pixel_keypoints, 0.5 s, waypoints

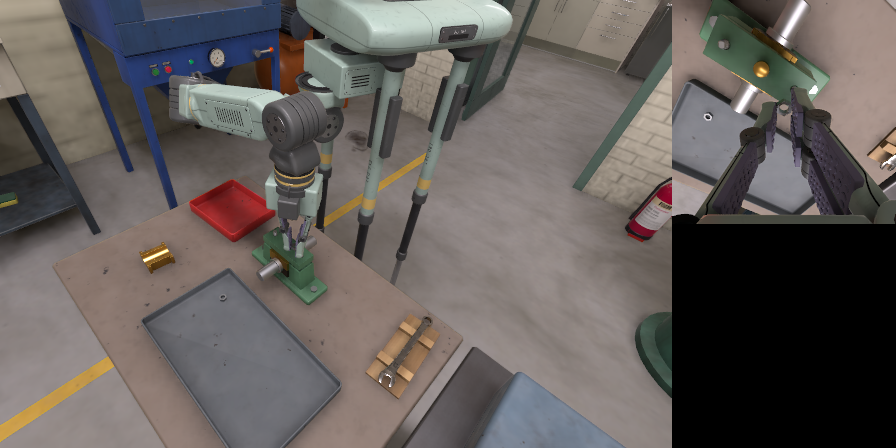R -78 34 659, -8 72 69, 98 17 -6, 12. Base. Camera 620, 8 -72 -69

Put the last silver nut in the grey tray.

R422481495423545506429559486 B500500500
